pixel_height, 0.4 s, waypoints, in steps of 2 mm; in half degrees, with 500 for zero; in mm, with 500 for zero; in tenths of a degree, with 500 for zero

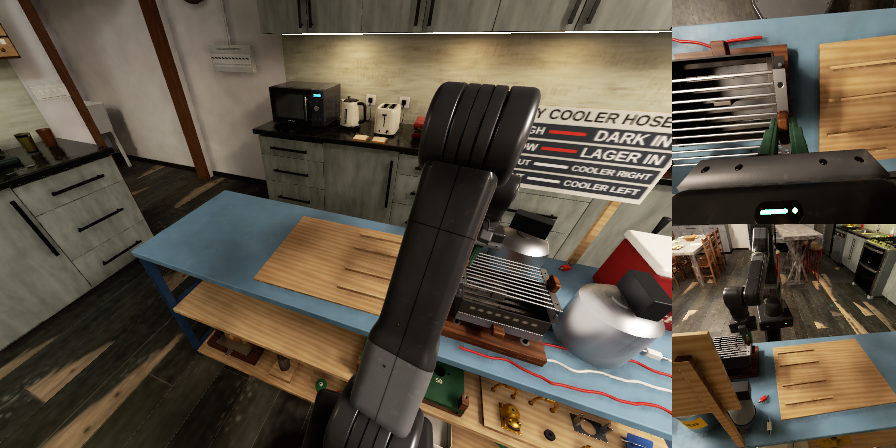R 361 502 527, -5 100 1, -93 -5 35, 14. Base. Camera 1517, 0 58 81, 100 0 0

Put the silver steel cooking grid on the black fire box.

R464260509500500499486 B500500500
